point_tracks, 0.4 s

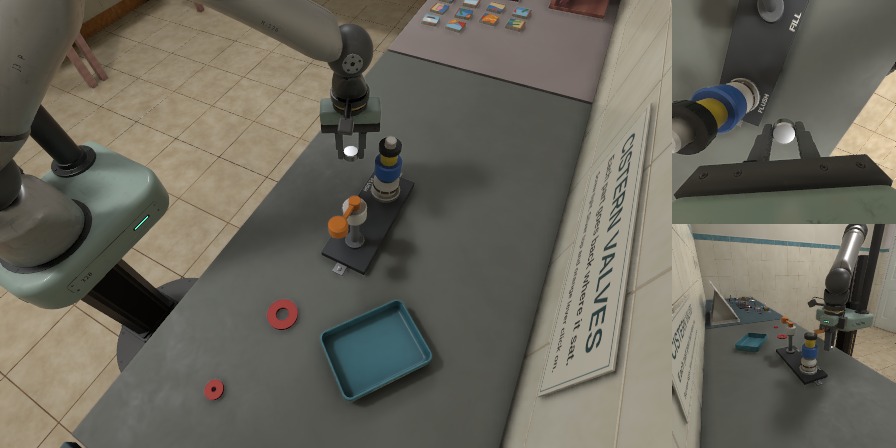R 31 -152 759, 5 55 83, -100 2 5, 32. Camera 646, -4 -55 -83
0: (349.1, 103.8, 0.659)
1: (362.3, 150.7, 0.758)
2: (337.6, 151.3, 0.760)

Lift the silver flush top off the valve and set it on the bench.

0: (339.3, 129.1, 0.723)
1: (345.5, 170.3, 0.821)
2: (336.9, 169.0, 0.824)
